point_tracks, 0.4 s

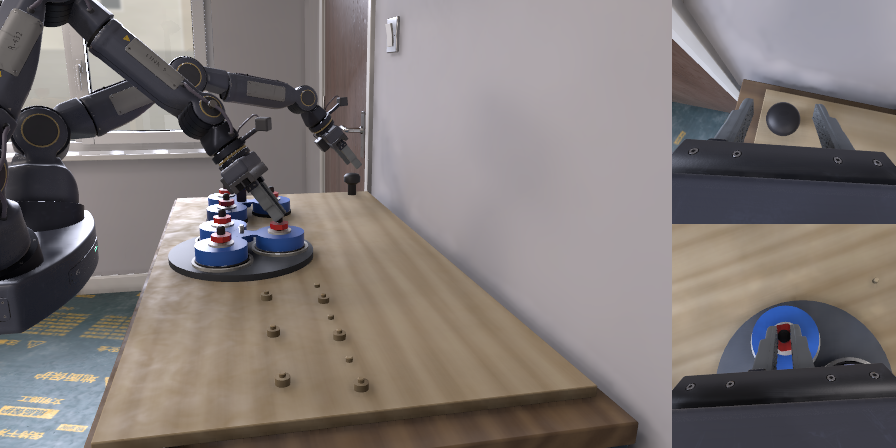R -111 -22 1047, 60 78 15, -10 26 -96, 14. L 45 -175 1557, 61 69 39, 31 25 -92, 68. Base. Camera 358, 0 -96 -27
0: (236.3, 160.5, 1.029)
1: (278.0, 209.3, 1.063)
2: (274.5, 213.7, 1.031)
10: (324.6, 128.3, 1.510)
11: (356.3, 163.0, 1.516)
12: (345.8, 158.3, 1.598)
base: (0.000, 0.000, 0.000)

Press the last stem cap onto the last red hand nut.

0: (236.1, 160.3, 1.028)
1: (278.4, 208.3, 1.069)
2: (273.7, 214.2, 1.025)
10: (324.5, 128.2, 1.510)
11: (356.3, 162.9, 1.516)
12: (345.7, 158.2, 1.597)
